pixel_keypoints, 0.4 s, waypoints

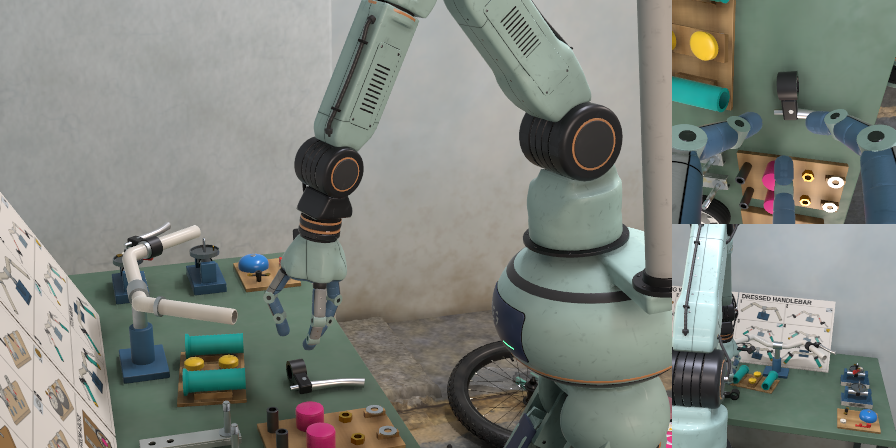R -47 157 1504, -15 94 30, 96 21 -18, 43, tips 0 -29 147, 26 15 147, -25 15 146. Base. Camera 733, -1 -94 -33

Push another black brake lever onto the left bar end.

R482559498451666497493679500t500501500i500500500m501499500 B500500501
